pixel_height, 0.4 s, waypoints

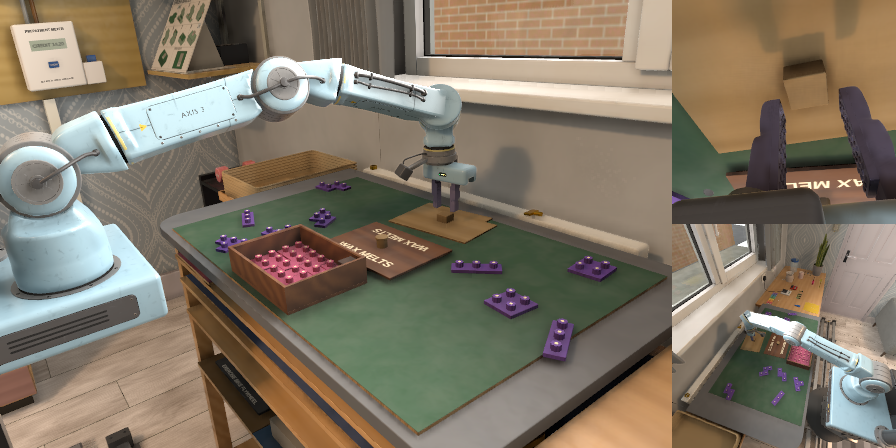R 188 382 1057, 0 100 0, 68 0 -74, 32. Base. Camera 431, -3 37 93, 100 8 0

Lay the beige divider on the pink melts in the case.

R438211026500501500500 B500500500
